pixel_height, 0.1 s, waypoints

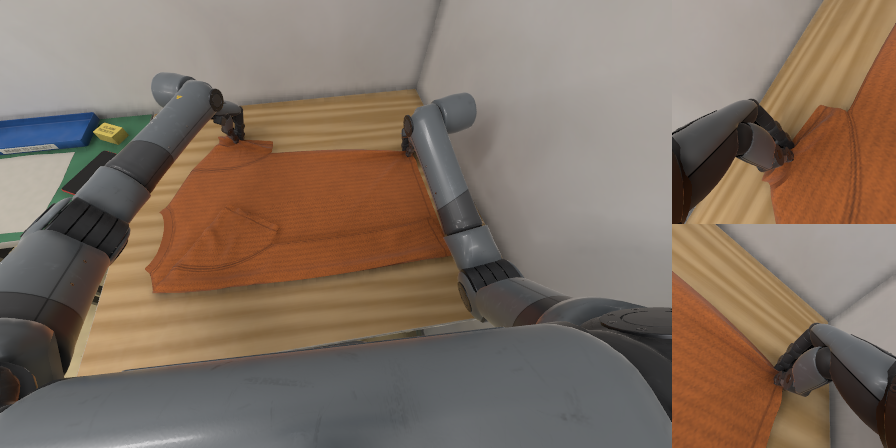R 208 540 563, 0 100 0, -13 0 99, 0, tips 17 38 124, 24 52 125, 6 52 126, -13 47 121. L -289 533 607, -4 100 0, -39 -2 -92, 0, tips 16 -38 124, 24 -51 125, 6 -51 126, -13 -47 121. Base. Camera 563, 0 86 50, 100 0 0

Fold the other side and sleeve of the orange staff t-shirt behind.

R410146042505500501501t504534483i498480490m500487493r500500500 L229129080506487506501t506466484i498521490m500512494r500500500 B500500500
